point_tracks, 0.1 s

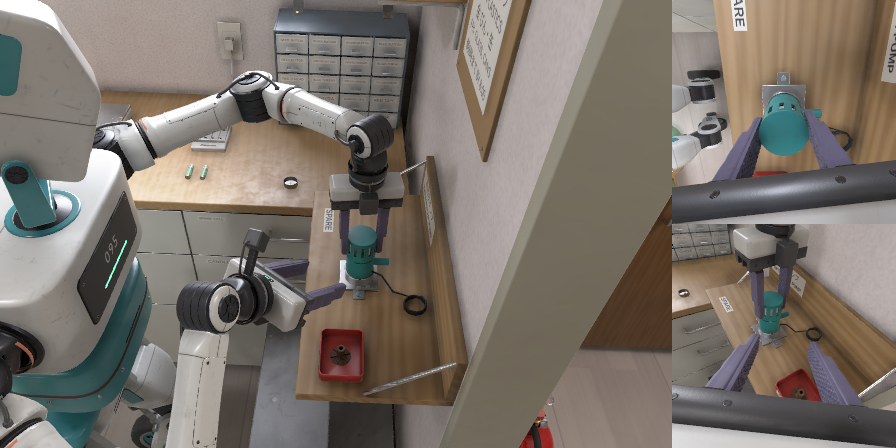R -27 91 890, 51 -5 86, 78 45 -44, 68. L 50 43 1065, -3 72 69, 99 -5 9, 57. Base. Camera 860, 3 -72 -69
0: (274.9, 289.0, 0.786)
1: (298.6, 265.1, 0.909)
2: (339.4, 291.6, 0.870)
10: (364.2, 198.8, 0.982)
11: (379.5, 243.4, 1.068)
12: (341.1, 245.6, 1.061)
base: (0.000, 0.000, 0.000)

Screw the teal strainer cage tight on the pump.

10: (364.3, 198.8, 0.982)
11: (376.6, 249.1, 1.057)
12: (344.5, 239.9, 1.073)
